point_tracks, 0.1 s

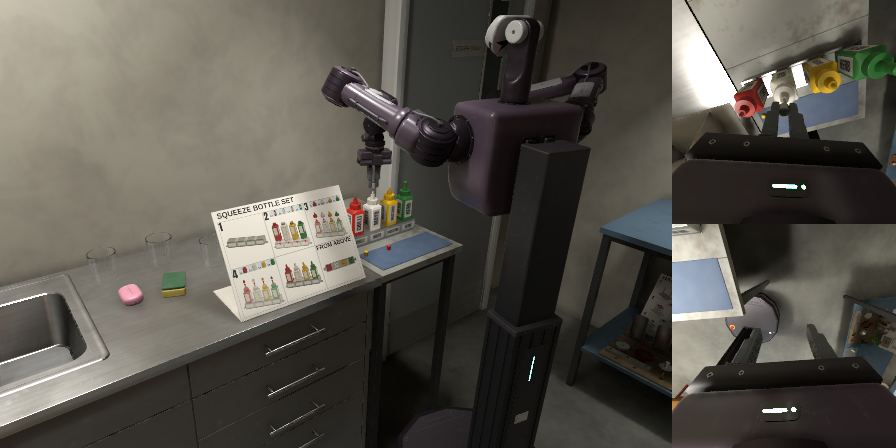R 543 -157 1767, -1 92 39, 79 -23 57, 64. L 130 -142 1704, -1 92 39, 97 -8 22, 13. Base. Camera 751, 1 -92 -39
0: (489.0, 147.5, 1.720)
1: (477.2, 182.0, 1.743)
2: (491.5, 177.8, 1.791)
10: (373.7, 149.0, 1.657)
11: (376.7, 182.3, 1.708)
12: (367.7, 182.9, 1.700)
base: (0.000, 0.000, 0.000)

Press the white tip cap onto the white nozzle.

10: (373.9, 150.1, 1.658)
11: (376.1, 183.3, 1.708)
12: (368.7, 183.8, 1.702)
